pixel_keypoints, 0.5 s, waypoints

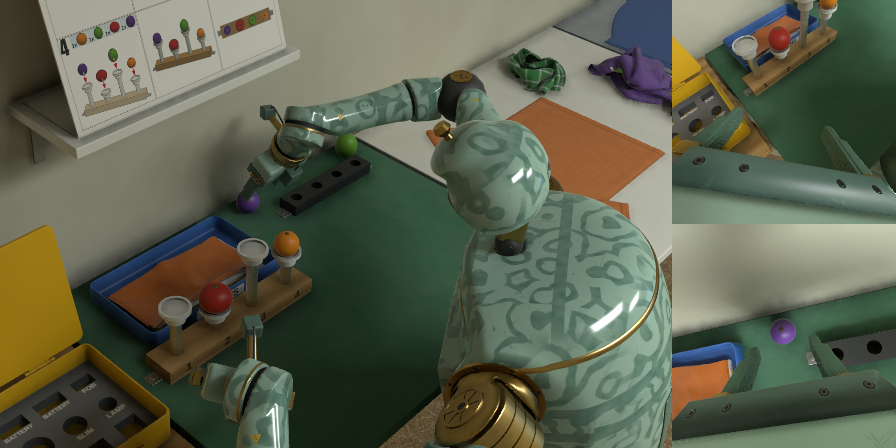R -143 -72 1892, -42 47 78, 67 -42 61, 68. L -141 229 1402, -23 10 97, 94 27 20, 110. Base. Camera 1172, 7 -79 -60

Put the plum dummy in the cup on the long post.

R441405513401466512434439512 L412747500444756500354722500 B500500500
